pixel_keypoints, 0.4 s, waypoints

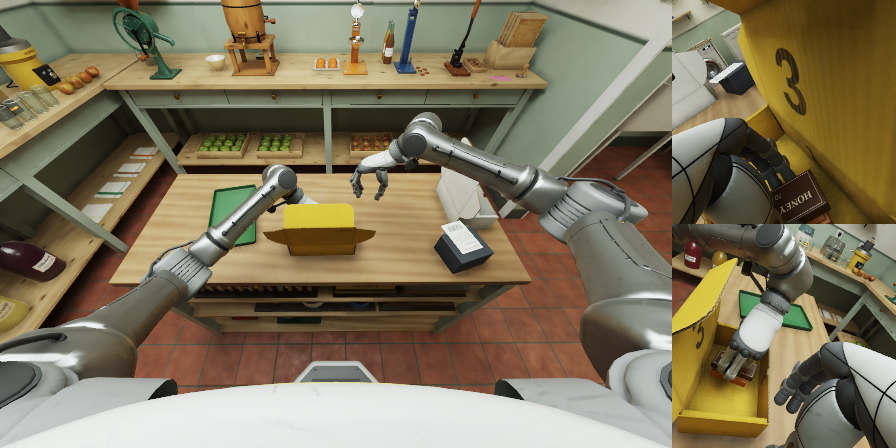R 99 -92 694, -1 72 69, -93 -26 26, 40, tips 14 22 134, 25 79 135, 7 79 135, -11 80 132. L -71 39 769, -2 72 70, -98 -14 11, 37, tips 14 -23 134, 26 -76 136, 7 -76 135, -11 -46 60. Base. Head 0 52. Camera 1475, 0 -61 -79

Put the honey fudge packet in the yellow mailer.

R536401500542458499521451502t500500499i500500500m500500500r500500500 L477476500469514500487517499t500501500i500499500m500499500r500501501 B500500500 E500499
